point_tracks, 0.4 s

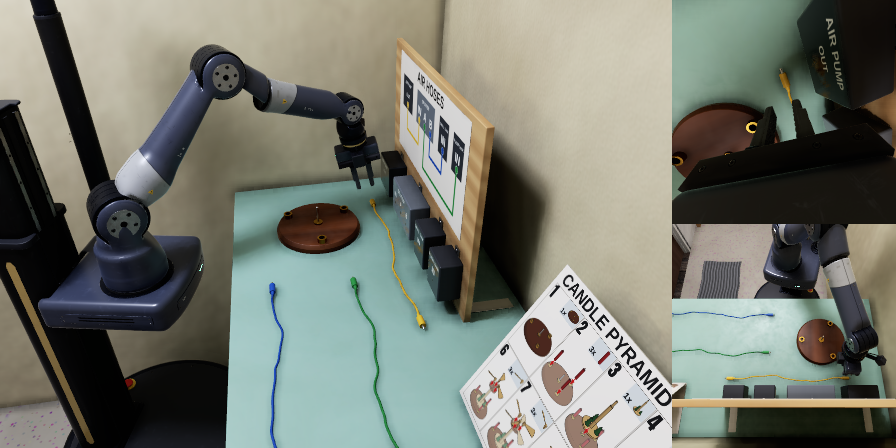R 78 -113 1445, 24 76 61, 97 -24 -8, 26. Base. Camera 776, -4 -84 -54
0: (354.1, 143.6, 1.372)
1: (355.5, 183.2, 1.447)
2: (371.9, 179.0, 1.443)
base: (0.000, 0.000, 0.000)

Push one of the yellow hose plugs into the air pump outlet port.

0: (358.3, 148.6, 1.392)
1: (359.7, 187.1, 1.468)
2: (375.7, 182.2, 1.467)
